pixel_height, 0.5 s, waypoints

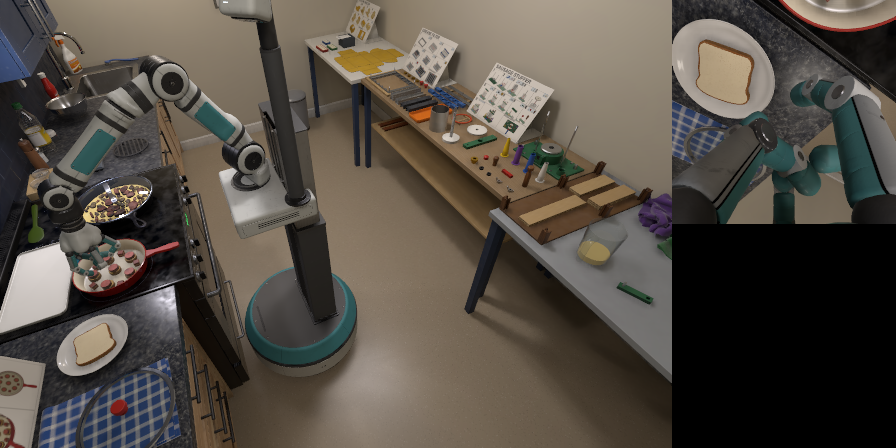R -768 795 690, -6 99 -12, 100 7 1, 39, tips 0 28 100, 21 -7 147, 16 22 108, -16 22 108, -21 -7 147. Base. Camera 1125, -5 70 72, 100 7 0

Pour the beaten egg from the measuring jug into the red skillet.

R125277355492480488500t500500500i500500500l500499500
